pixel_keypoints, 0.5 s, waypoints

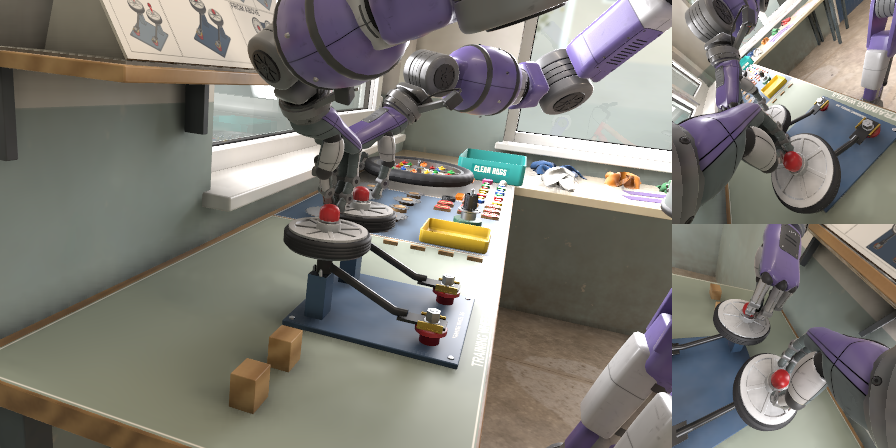R 42 -55 879, -11 95 28, -93 0 -37, 38, tips 15 20 124, 24 74 125, 6 73 125, -10 40 66. L -5 -29 746, -10 95 29, -55 19 -81, 0, tips 6 -51 118, 24 -56 125, 6 -58 127, -10 -41 62. Base. Camera 349, 10 -96 -27

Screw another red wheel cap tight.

R533339499536450495511449501t500506500i500494500m500492500r500501499 L503343493489476491497473492t508509505i499502499m499508497r500500500 B500500500
